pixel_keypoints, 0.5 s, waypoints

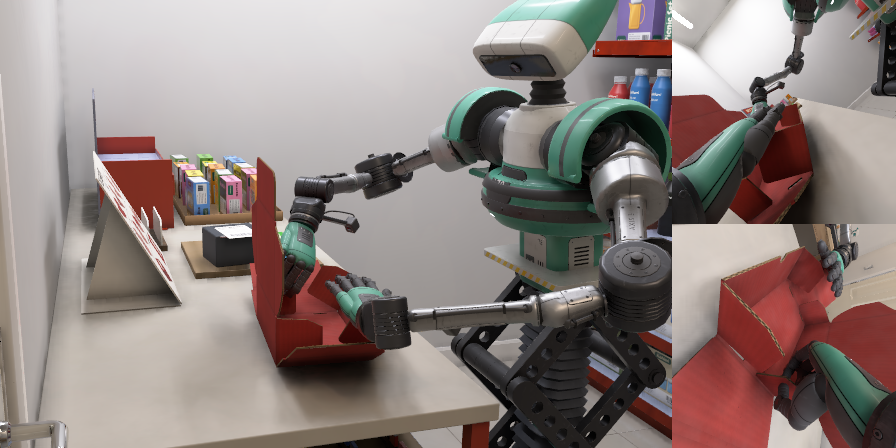R -103 136 1479, -50 85 16, 23 30 -92, 0, tips 18 37 106, 20 51 107, 6 45 63, -10 43 56, -22 42 51. L 39 184 1279, -22 65 73, 8 76 -65, 29, tips 56 -104 74, 27 -143 97, 4 -153 102, -18 -145 98, -40 -123 85. Base. Camera 1379, 1 -98 -22

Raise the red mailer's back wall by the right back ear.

R475529501445604503447612500t502515491i503485490m500499500r500500500l500500500 L524621499514701501510662501t500501500i500501501r499500500l500500500
